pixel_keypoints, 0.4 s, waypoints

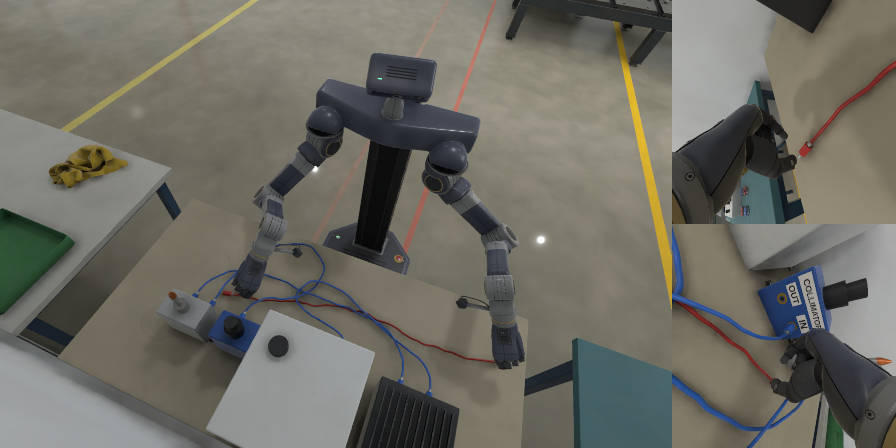R -283 202 1064, -49 46 74, -12 81 -58, 16, tips 15 25 124, 15 68 125, 7 43 74, -10 40 66, -22 39 59. L 484 385 973, 44 60 67, 23 -79 57, 16, tips 15 -25 124, 15 -69 126, 6 -44 74, -10 -40 66, -21 -39 59. Base. Camera 1058, 4 -58 -81

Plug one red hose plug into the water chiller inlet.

R422574500411588498409600503t500500500i500500500m500500500r500500500l500500500 L640686567658692545660715540t500500500i500501500m500500499r500500500l500500499 B500500500
